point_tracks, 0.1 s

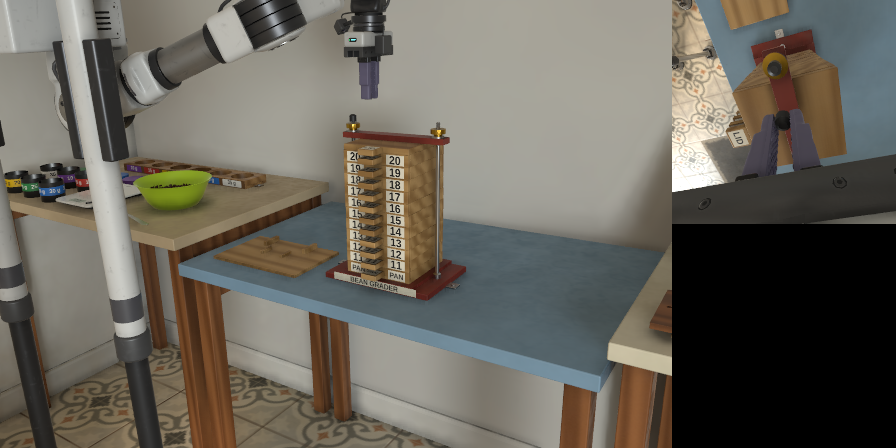R 69 -269 1323, 3 96 29, 60 -25 76, 14. Base. Camera 535, -4 -95 -30
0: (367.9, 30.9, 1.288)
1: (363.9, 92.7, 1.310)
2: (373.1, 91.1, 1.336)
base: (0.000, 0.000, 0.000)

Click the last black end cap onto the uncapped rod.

0: (390.7, 22.8, 1.254)
1: (388.5, 86.0, 1.281)
2: (394.0, 85.1, 1.296)
